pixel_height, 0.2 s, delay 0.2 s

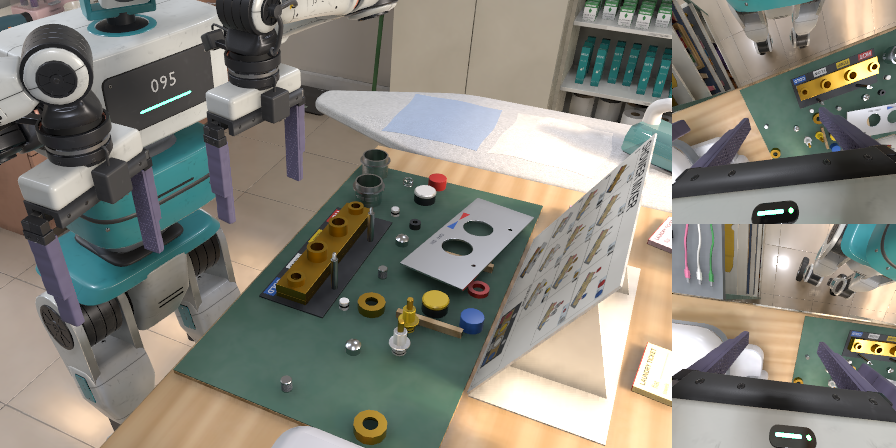R -255 497 604, 1 100 3, 44 -3 90, 128. L -102 503 798, 0 100 0, 61 0 79, 128. Base. Camera 762, 0 57 82, 100 0 0

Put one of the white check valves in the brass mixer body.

R112272269497499501500 L261190259 B500500500
